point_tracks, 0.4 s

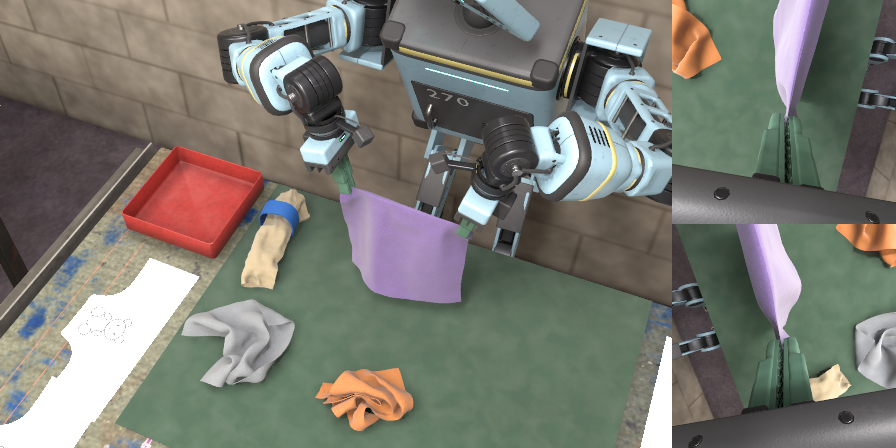R 18 -67 1418, 26 72 65, -48 68 -56, 2. L 211 6 1348, -17 55 82, 47 -68 56, 2. Base. Camera 2158, -3 -66 -75
0: (326.8, 128.4, 1.340)
1: (348.4, 179.6, 1.424)
2: (342.2, 188.1, 1.412)
10: (489.0, 183.2, 1.250)
11: (467.6, 222.2, 1.354)
12: (462.3, 231.6, 1.342)
base: (0.000, 0.000, 0.000)

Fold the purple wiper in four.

0: (343.4, 116.1, 1.365)
1: (362.5, 169.1, 1.447)
2: (355.6, 175.9, 1.437)
10: (485.1, 183.5, 1.256)
11: (466.3, 221.7, 1.361)
12: (459.9, 229.2, 1.351)
